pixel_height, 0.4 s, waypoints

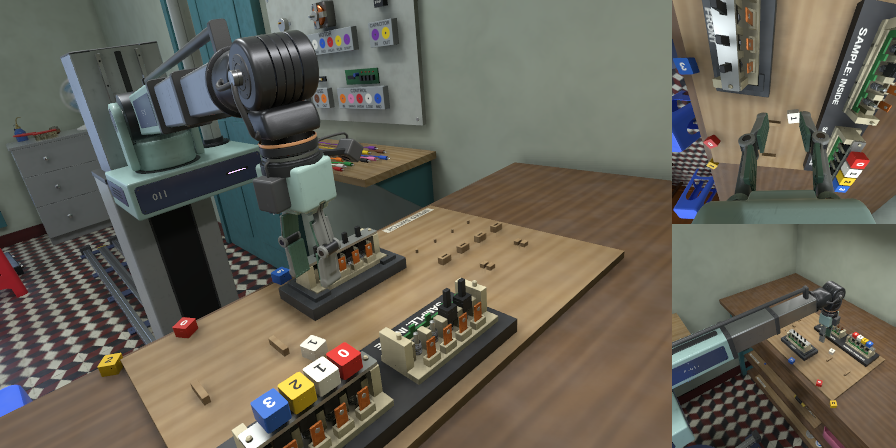R -65 246 468, 0 100 1, 75 0 -66, 40. Base. Camera 352, -6 38 92, 99 15 0

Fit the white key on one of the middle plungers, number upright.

R310318061499491501500 B500500500
